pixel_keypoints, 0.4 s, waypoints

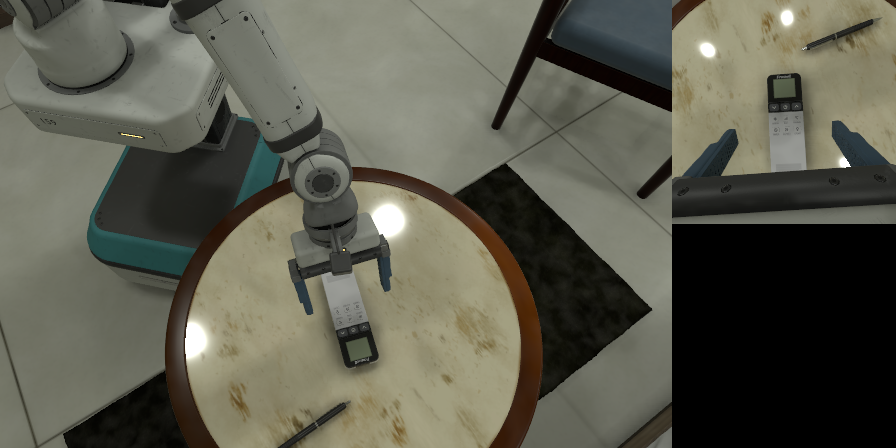R 16 102 681, 16 76 63, -96 27 -9, 108. Camera 1284, -3 -46 -89

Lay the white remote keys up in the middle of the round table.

R488463437551545439461588441
